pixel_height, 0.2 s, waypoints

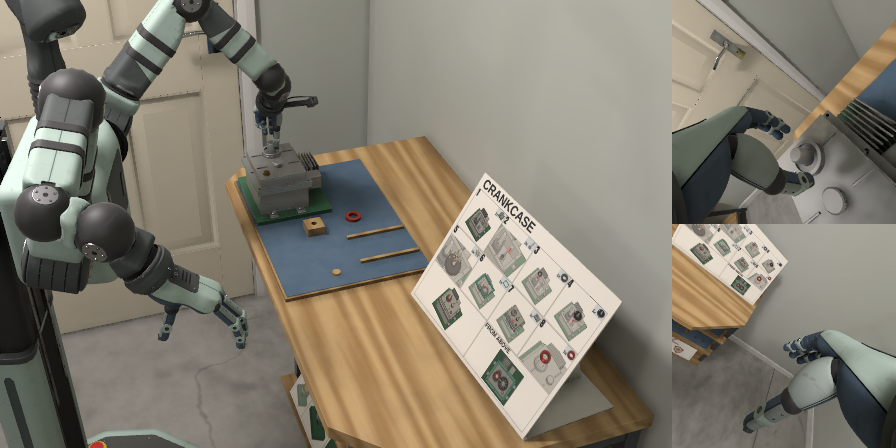R -176 785 847, 0 100 0, 100 0 6, 81, tips 13 -10 103, 18 89 104, 3 90 105, -11 90 102. L -149 1027 1767, 1 100 -3, 32 -3 -95, 56, tips 12 -7 104, 20 -74 105, 6 -76 105, -8 -34 55. Base. Camera 1190, 0 58 81, 100 0 0

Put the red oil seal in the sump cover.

R200332405500500500500 L281129191500518500499t500500500i500500500m500503500r500500499 B500500500
